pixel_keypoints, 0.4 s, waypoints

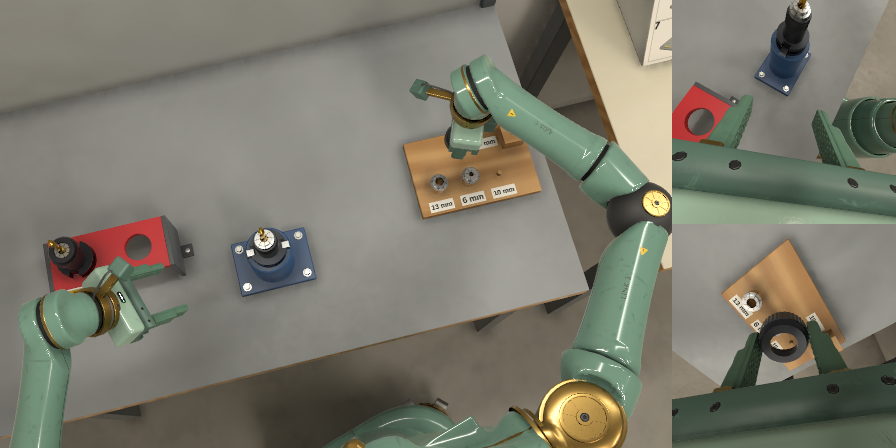R 212 -148 1339, 2 25 97, 14 -96 24, 49. L -262 103 1215, 55 -14 82, 53 82 -22, 66. Camera 2240, -1 -26 -97

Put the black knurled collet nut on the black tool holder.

R562365437555431443559380442 L270624500
